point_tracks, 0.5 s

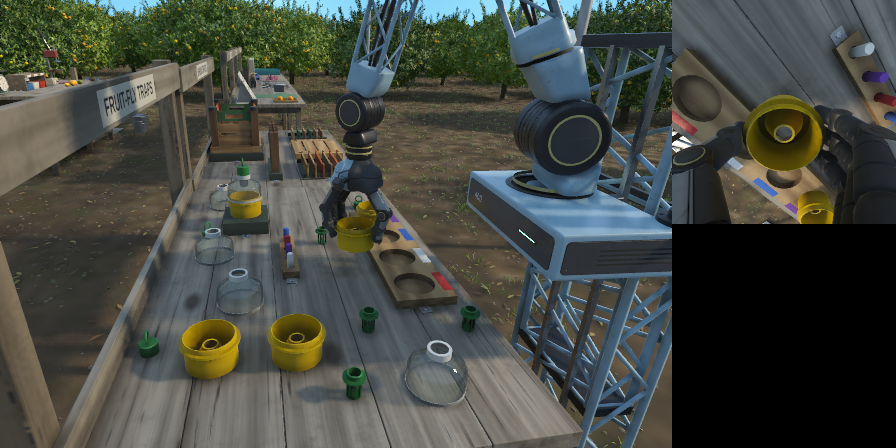R 48 12 1031, -2 92 39, -84 -23 50, 88, tips 0 -58 176, 30 45 178, 0 53 178, -30 44 178. Base. Camera 518, 1 -92 -39
0: (356.7, 180.0, 0.984)
1: (374.7, 233.3, 1.004)
2: (336.1, 222.9, 1.058)
3: (0.000, -0.058, 0.176)
4: (0.030, 0.045, 0.178)
5: (0.000, 0.053, 0.178)
6: (-0.030, 0.044, 0.178)
base: (0.000, 0.000, 0.000)

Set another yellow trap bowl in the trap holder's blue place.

0: (378.4, 170.1, 1.080)
1: (392.6, 217.4, 1.110)
2: (359.2, 211.3, 1.144)
3: (0.000, -0.047, 0.175)
4: (0.030, 0.039, 0.177)
5: (0.000, 0.043, 0.177)
6: (-0.030, 0.039, 0.177)
